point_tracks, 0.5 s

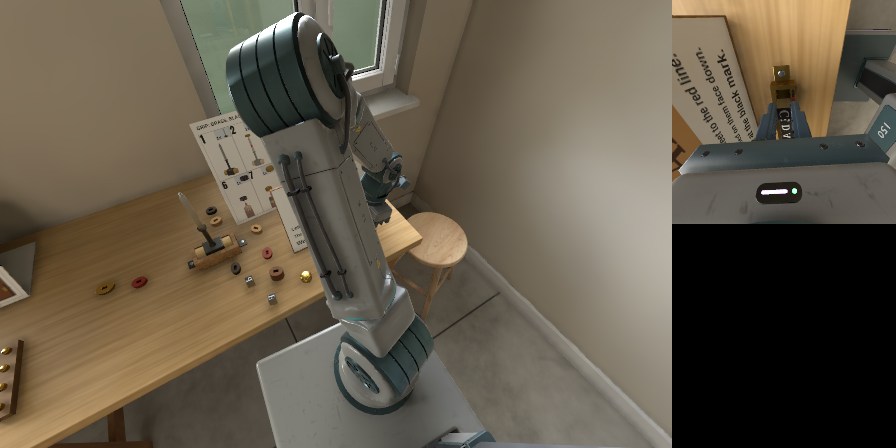R 78 14 765, -10 65 75, 50 68 -53, 18. Camera 668, 0 -61 -79
0: (371.5, 196.8, 0.674)
1: (359.3, 223.2, 0.775)
2: (366.9, 232.7, 0.755)

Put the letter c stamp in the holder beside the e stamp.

0: (369.1, 202.4, 0.687)
1: (359.1, 229.8, 0.783)
2: (363.0, 234.8, 0.773)
